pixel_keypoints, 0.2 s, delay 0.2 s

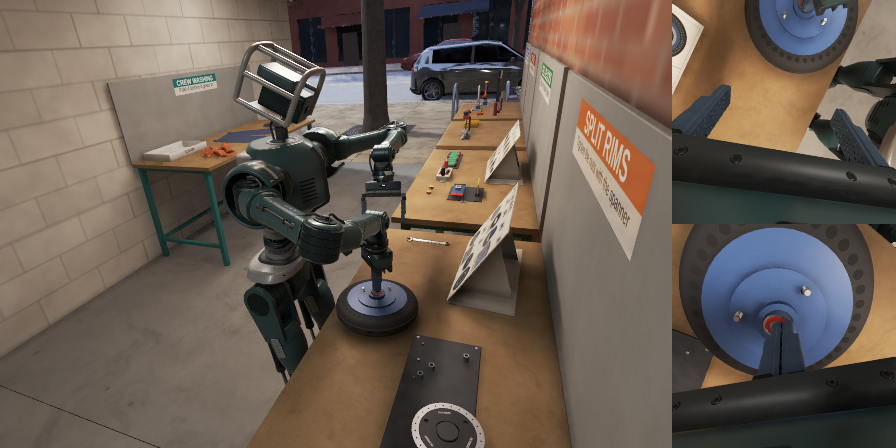R 120 181 1154, 6 90 43, -34 -39 86, 0. L 153 -14 1256, 1 100 4, -99 1 17, 110. Base. Camera 749, -8 -91 -41

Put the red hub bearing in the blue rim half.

R539535497543598481536580513 L546436500526492500567492500 B500500500
